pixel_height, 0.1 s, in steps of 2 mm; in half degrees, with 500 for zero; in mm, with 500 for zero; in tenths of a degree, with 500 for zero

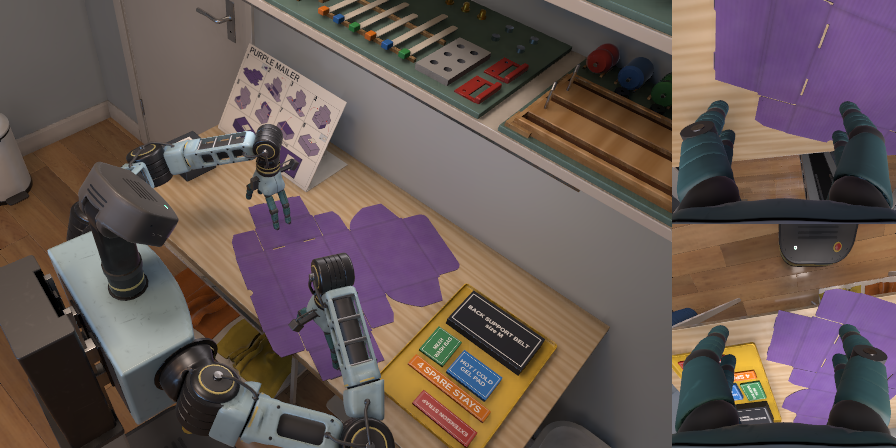R 63 1072 673, 0 100 0, -62 0 78, 112, tips 19 -66 131, 19 66 131, -19 66 131, -19 -66 131. L -90 1118 1094, 0 100 0, 62 0 -78, 112, tips 19 66 131, 19 -66 131, -19 -66 131, -19 66 131. Base. Camera 2031, 6 73 68, 100 -8 0

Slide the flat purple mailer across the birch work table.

R324336479 L268206456 B511450526
